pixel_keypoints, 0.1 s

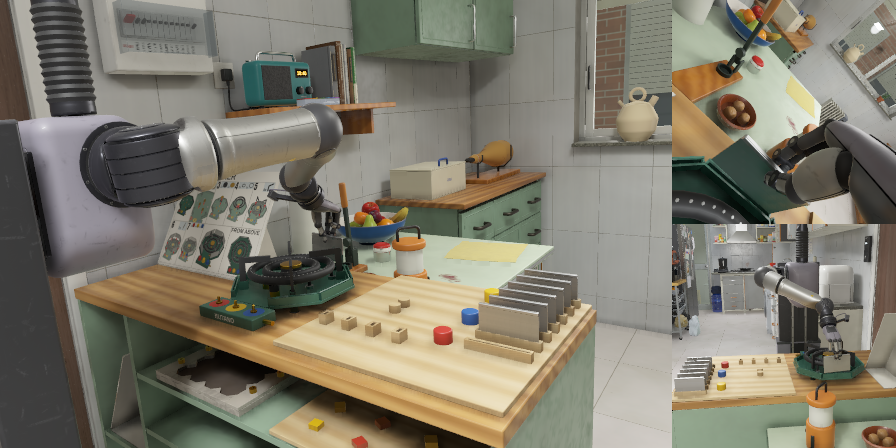R -22 32 1268, 8 94 32, 65 -29 70, 0, tips 12 33 104, 20 44 105, 6 44 105, -8 36 47. Base. Camera 390, -8 -98 -20

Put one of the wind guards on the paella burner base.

R486451499487522500493518500t502517493i498491496m498492496r500500500 B500500500
